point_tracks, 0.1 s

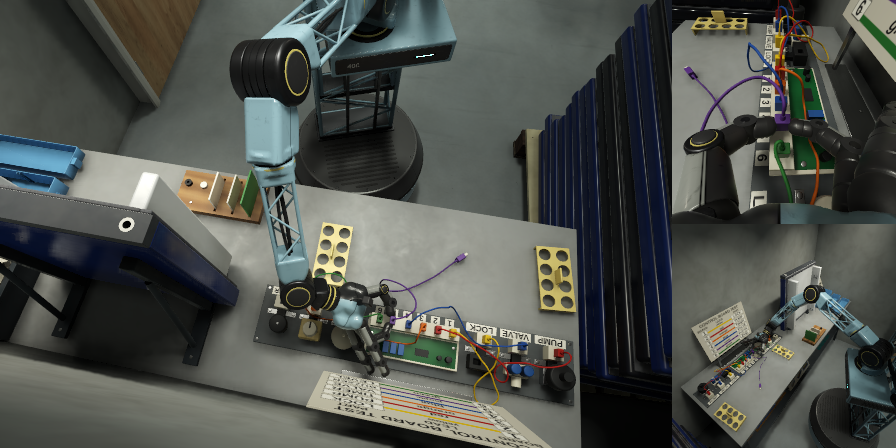R 143 250 1040, 84 38 38, -25 90 -35, 13, tips 0 -21 157, 30 125 157, 0 15 159, -30 126 155. Base. Camera 1140, -3 -37 -93
0: (352.0, 306.0, 0.995)
1: (392.0, 314.0, 1.046)
2: (389.4, 326.7, 1.034)
3: (0.000, -0.021, 0.157)
4: (0.030, 0.125, 0.157)
5: (0.000, 0.015, 0.159)
6: (-0.030, 0.126, 0.155)
base: (0.000, 0.000, 0.000)

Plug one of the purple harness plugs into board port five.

0: (353.4, 305.0, 0.999)
1: (392.4, 315.9, 1.048)
2: (390.7, 323.6, 1.041)
3: (0.000, -0.003, 0.146)
4: (0.030, 0.125, 0.156)
5: (0.000, -0.013, 0.141)
